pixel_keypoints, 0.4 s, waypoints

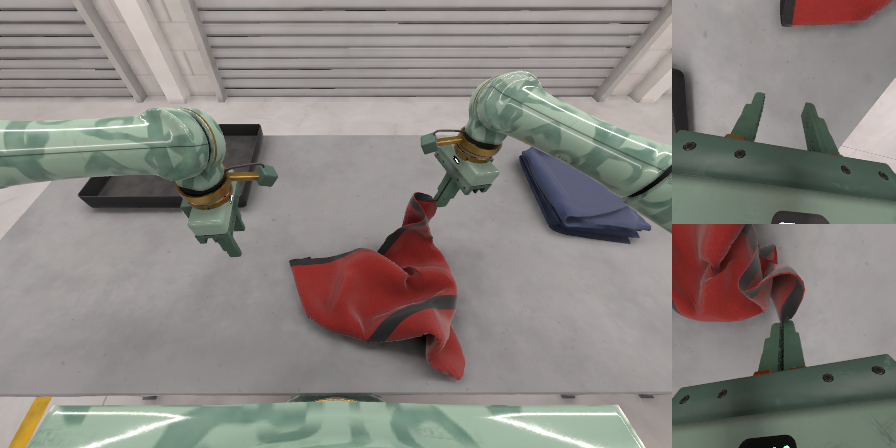R 222 -52 552, -12 61 79, -28 -78 56, 3. L -183 26 481, -1 58 81, 9 81 -58, 45. Base. Head 0 54. Camera 1362, 0 -58 -81

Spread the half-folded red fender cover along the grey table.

R669376433631457446628448441 L375454503398543502402498502 B500500500 E501500
